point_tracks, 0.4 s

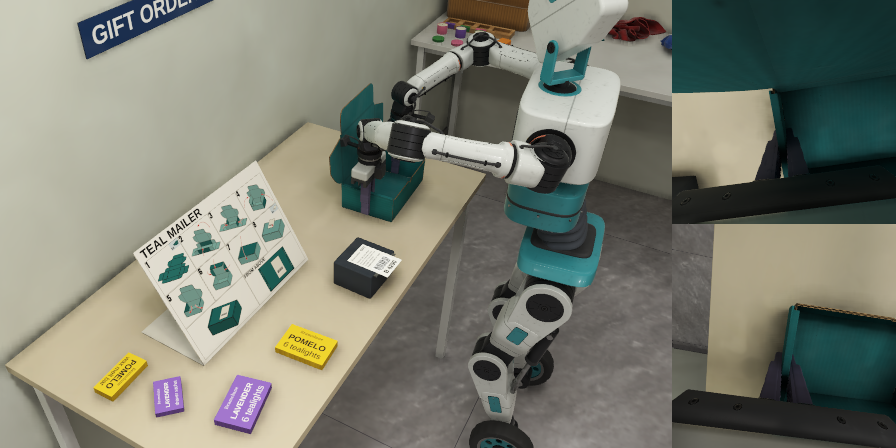R 190 -178 2035, -4 78 63, -46 54 -70, 9. L 89 -46 1868, -1 78 62, 46 -55 70, 10. Base. Camera 1135, 0 -79 -62
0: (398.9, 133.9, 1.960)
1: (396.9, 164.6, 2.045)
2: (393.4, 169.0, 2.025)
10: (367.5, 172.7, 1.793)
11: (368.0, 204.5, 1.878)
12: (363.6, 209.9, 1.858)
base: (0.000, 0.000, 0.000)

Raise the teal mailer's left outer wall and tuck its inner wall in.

0: (398.2, 133.8, 1.962)
1: (396.4, 164.7, 2.046)
2: (393.2, 168.7, 2.028)
10: (367.2, 177.1, 1.801)
11: (368.0, 208.9, 1.885)
12: (363.8, 214.0, 1.865)
